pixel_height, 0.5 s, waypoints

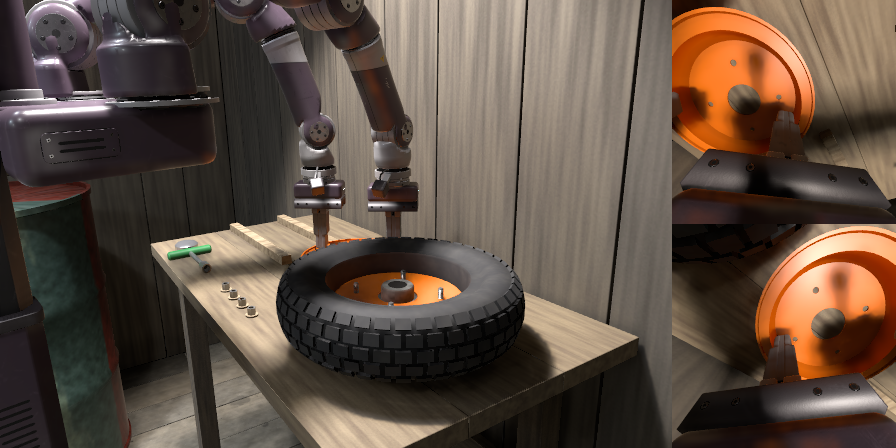R 103 316 979, 1 100 0, -98 1 18, 0. L -41 311 1005, 0 100 1, -98 0 19, 0. Base. Camera 380, -1 27 96, 100 4 0

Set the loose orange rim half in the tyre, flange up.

R393244063500500500501 L320241067500500500501 B500500500
